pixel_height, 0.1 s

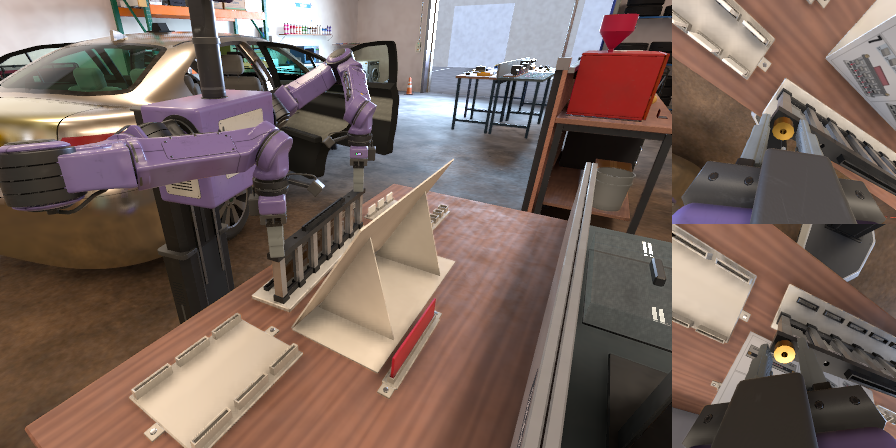R -125 384 663, 0 100 0, -12 0 99, 36. L 65 385 1024, 0 100 0, -9 0 -100, 37. Base. Camera 537, 0 45 89, 100 1 0

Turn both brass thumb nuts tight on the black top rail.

R276245153500462499500 L358184151500462500500
